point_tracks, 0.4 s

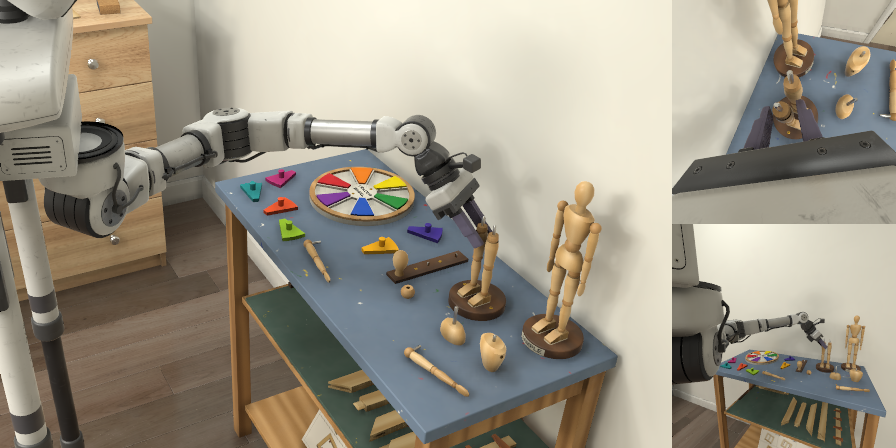R 270 21 1575, 55 82 12, -51 45 -74, 34. Base. Camera 993, 4 -85 -53
0: (444.8, 181.1, 1.561)
1: (484.8, 227.9, 1.595)
2: (473.9, 241.1, 1.555)
base: (0.000, 0.000, 0.000)

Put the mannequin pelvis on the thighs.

0: (431.9, 161.0, 1.554)
1: (472.0, 208.4, 1.589)
2: (461.0, 221.2, 1.549)
